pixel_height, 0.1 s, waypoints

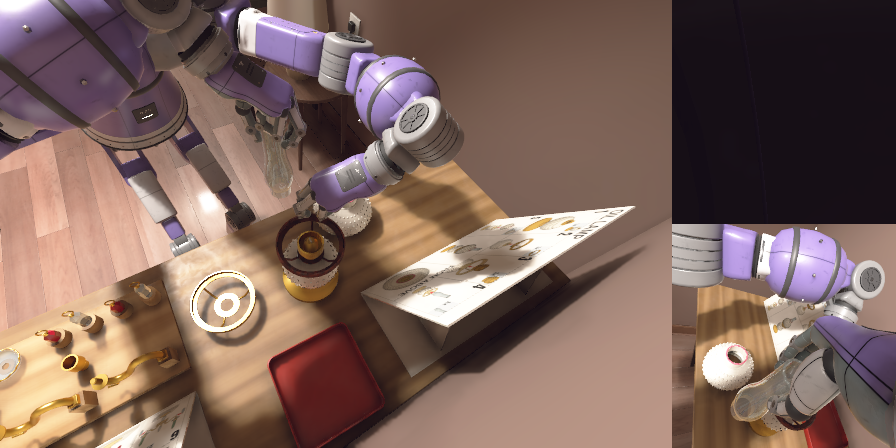R -77 364 379, 1 100 0, 99 -1 -10, 29, tips 15 23 124, 24 68 125, 7 68 125, -10 43 56. L 12 458 323, -13 97 22, 91 3 41, 60, tips 15 -10 124, 24 -84 125, 6 -85 125, -10 -40 66. Camera 672, 6 85 52, 100 -7 0

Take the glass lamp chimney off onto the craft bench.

R277170223501504501486t502524493i498489497m500488495r500500500 L315216216481572487501t500500500i500500500m500500500r500500499
